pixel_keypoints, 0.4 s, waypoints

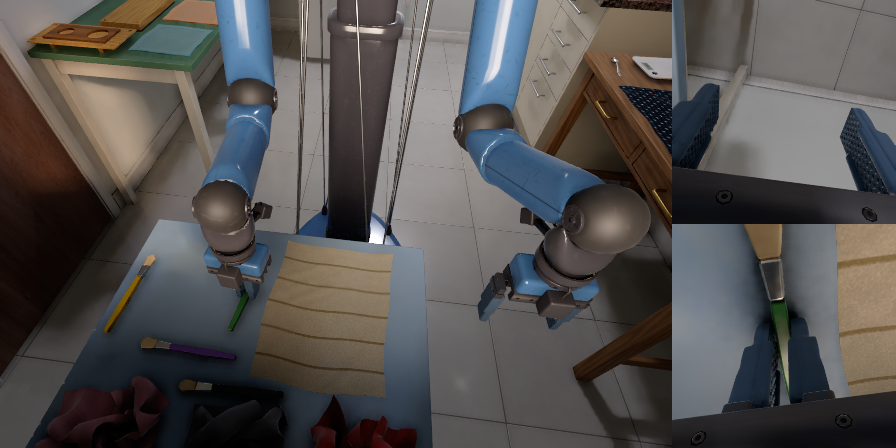R -165 121 674, -3 65 76, 98 18 -12, 13. L 282 139 559, -3 65 76, 99 11 -6, 94. Base. Camera 727, 3 -65 -76

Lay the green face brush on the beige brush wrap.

R400538500404593500419597501 L718569500 B500500500
